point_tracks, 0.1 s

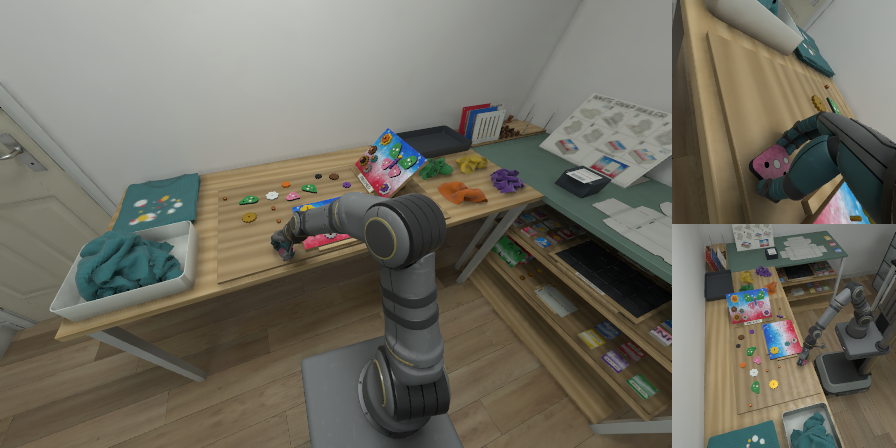R -172 90 742, -1 69 73, -81 -43 40, 43, tips 13 9 104, 18 65 106, 3 65 105. Base. Camera 622, 0 -69 -72
0: (276.6, 225.7, 0.655)
1: (290.2, 254.9, 0.730)
2: (276.5, 245.8, 0.755)
3: (0.013, 0.009, 0.104)
4: (0.018, 0.065, 0.106)
5: (0.003, 0.065, 0.105)
base: (0.000, 0.000, 0.000)

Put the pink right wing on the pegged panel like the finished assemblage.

0: (276.6, 225.9, 0.656)
1: (288.5, 253.9, 0.733)
2: (278.1, 247.0, 0.753)
3: (0.013, 0.014, 0.104)
4: (0.018, 0.061, 0.106)
5: (0.003, 0.064, 0.106)
